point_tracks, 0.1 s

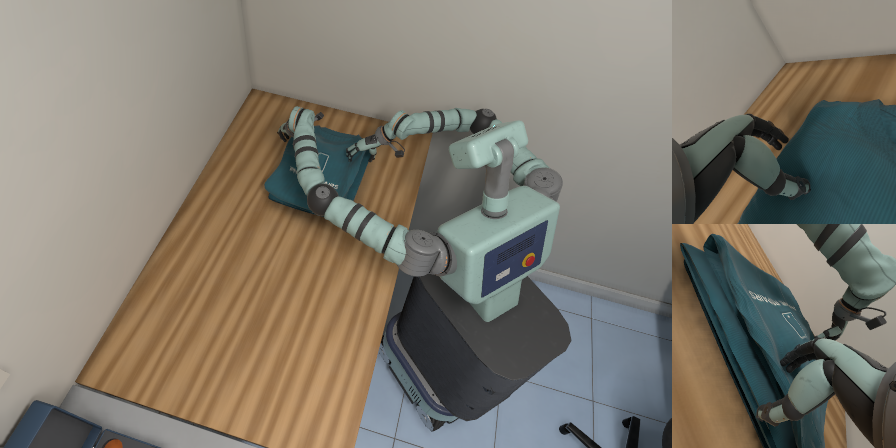R 85 -225 1604, -18 48 86, -98 -5 -18, 58, tips 12 4 104, 18 74 105, 4 75 105. L -150 -291 1632, 13 49 86, 78 48 -40, 53, tips 13 -6 105, 18 -72 105, 3 -72 105. Base. Camera 2061, 5 -55 -83
0: (367.7, 135.9, 1.501)
1: (370.4, 158.9, 1.611)
2: (348.4, 157.2, 1.597)
3: (0.012, 0.004, 0.104)
4: (0.018, 0.074, 0.105)
5: (0.004, 0.075, 0.105)
10: (284.6, 117.1, 1.529)
11: (300.2, 144.8, 1.617)
12: (284.7, 136.2, 1.647)
13: (0.013, -0.006, 0.105)
14: (0.018, -0.072, 0.105)
15: (0.003, -0.072, 0.105)
base: (0.000, 0.000, 0.000)

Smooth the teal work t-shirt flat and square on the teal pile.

0: (367.4, 136.0, 1.502)
1: (369.4, 158.8, 1.611)
2: (349.0, 157.3, 1.599)
3: (0.012, 0.008, 0.104)
4: (0.018, 0.071, 0.105)
5: (0.004, 0.073, 0.105)
10: (284.6, 117.2, 1.529)
11: (299.7, 144.7, 1.619)
12: (285.1, 136.5, 1.646)
13: (0.013, -0.010, 0.105)
14: (0.018, -0.070, 0.105)
15: (0.004, -0.070, 0.105)
